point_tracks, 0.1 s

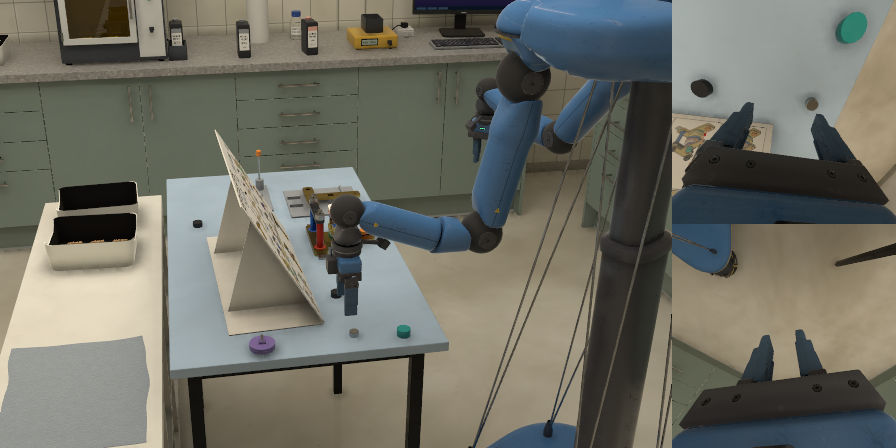R 457 -201 2694, 0 91 42, -87 -21 45, 33. L 25 174 1984, 0 90 43, 18 42 -89, 82. Base. Camera 1065, 0 -91 -42
0: (485.1, 121.4, 2.644)
1: (490.2, 159.9, 2.682)
2: (474.1, 156.8, 2.706)
10: (346.1, 252.3, 1.932)
11: (350.2, 310.3, 1.938)
12: (341.7, 288.1, 2.029)
base: (0.000, 0.000, 0.000)

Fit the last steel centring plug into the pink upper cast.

0: (485.0, 121.5, 2.644)
1: (490.2, 159.9, 2.682)
2: (474.1, 156.9, 2.706)
10: (351.1, 260.5, 1.908)
11: (355.3, 319.2, 1.914)
12: (346.4, 296.5, 2.004)
